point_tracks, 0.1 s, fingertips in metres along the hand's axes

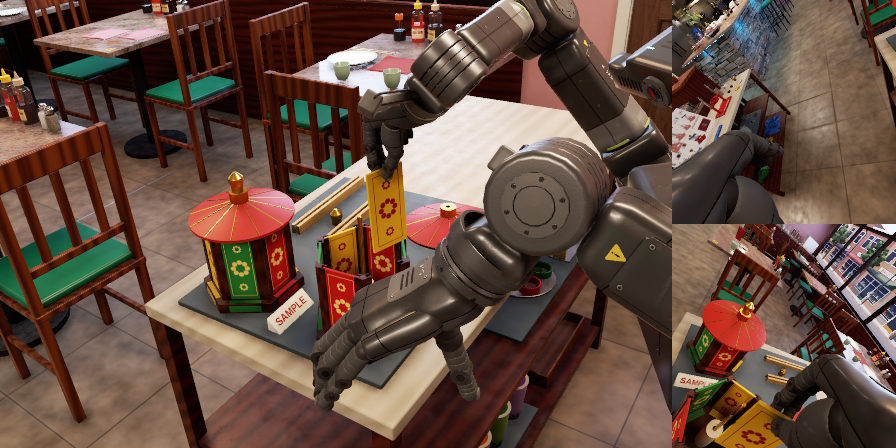R 71 -80 954, 1 79 61, -51 -52 68, 0, tips 14 40 123, 24 52 125, 6 53 124, -10 42 56, -22 42 51. L 55 137 556, 8 86 51, 98 2 -19, 96, tips 15 12 123, 21 -106 124, 4 -106 125, -13 -107 122, -28 -104 102. Base. Camera 748, -8 -86 -51
0: (385.8, 95.2, 0.881)
1: (386.6, 172.3, 0.947)
2: (379.0, 166.0, 0.961)
3 thumb: (0.014, 0.040, 0.123)
4 index: (0.024, 0.052, 0.125)
5 middle: (0.006, 0.053, 0.124)
6 ring: (-0.010, 0.042, 0.056)
7 little: (-0.022, 0.042, 0.051)
10: (394.2, 267.4, 0.495)
11: (467.0, 386.5, 0.545)
12: (332.7, 377.0, 0.567)
13 thumb: (0.015, 0.012, 0.123)
14 index: (0.021, -0.106, 0.124)
15 middle: (0.004, -0.106, 0.125)
16 ring: (-0.013, -0.107, 0.122)
17 little: (-0.028, -0.104, 0.102)
base: (0.000, 0.000, 0.000)

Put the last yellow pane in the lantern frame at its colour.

0: (382.9, 111.2, 0.857)
1: (383.6, 189.1, 0.924)
2: (376.0, 182.3, 0.938)
3 thumb: (0.022, 0.082, 0.096)
4 index: (0.017, 0.027, 0.112)
5 middle: (0.005, 0.032, 0.110)
6 ring: (-0.011, 0.042, 0.056)
10: (394.0, 267.0, 0.496)
11: (466.8, 386.1, 0.546)
12: (332.6, 376.6, 0.568)
